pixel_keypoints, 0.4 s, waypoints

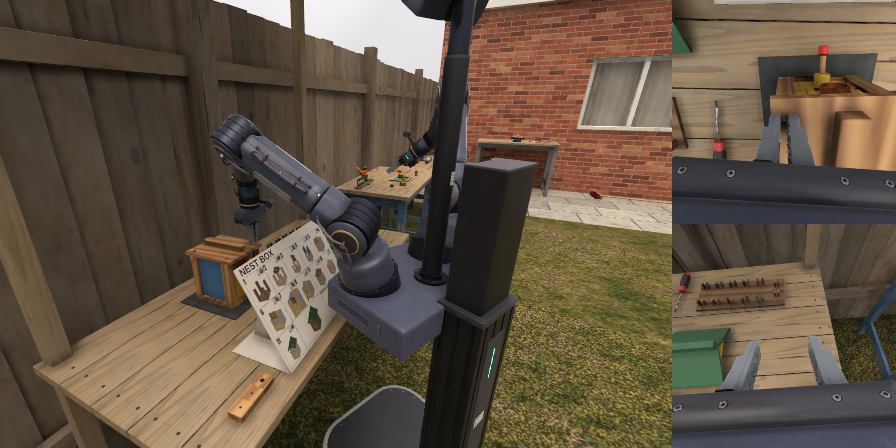R 254 -250 1447, -69 48 54, 44 -32 84, 50. L -291 54 1114, 0 94 35, -51 30 -81, 7. Base. Camera 641, 0 -94 -35

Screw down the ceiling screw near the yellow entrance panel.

R575394500 L414473500414521509420521491
